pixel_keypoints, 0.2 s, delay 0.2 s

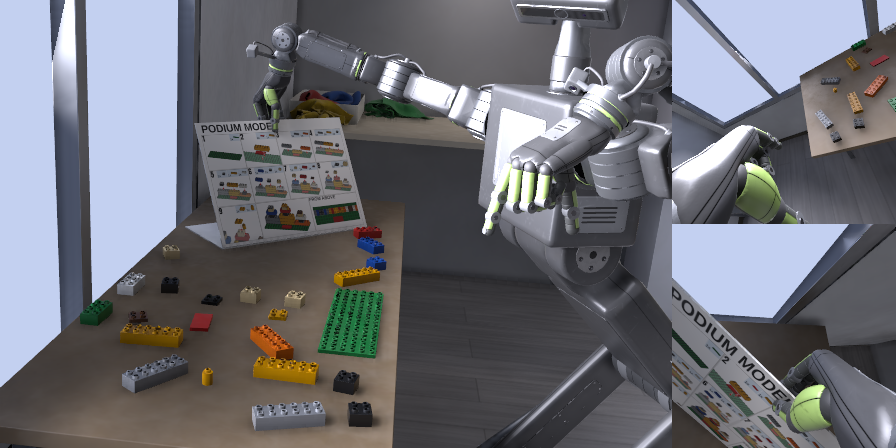R -156 -238 1928, 21 98 0, -68 15 72, 0, tips 16 41 123, 21 53 125, 4 52 125, -13 50 122, -27 51 109. L 239 1 950, -7 96 27, 96 -1 26, 68, tips 15 10 124, 15 -103 125, 6 -44 75, -10 -40 67, -21 -38 61. Base. Camera 1293, 6 -96 -27

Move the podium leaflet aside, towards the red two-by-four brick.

R426284500441352497432357502t500488501i500512500m500508500r500519501l498513501 L652380551661518544619518554t500479491i500523484m500500500r500500499l501499499 B500500500
